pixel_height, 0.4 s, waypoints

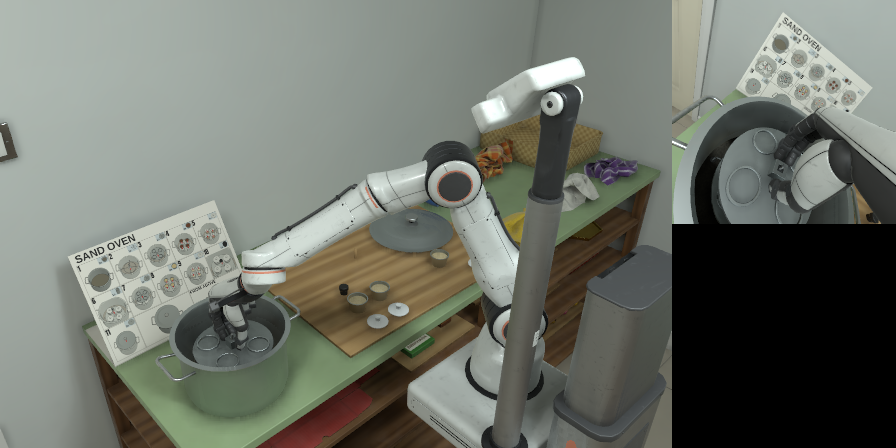R -263 972 1118, 0 100 -2, -63 1 78, 31, tips 20 41 176, 34 93 178, 9 94 177, -14 61 80, -32 59 72. Base. Camera 1110, -1 51 86, 100 2 0

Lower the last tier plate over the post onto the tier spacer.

R231326167501499500501t500500500i500500500m500501500r499499502l502498503 B500500500
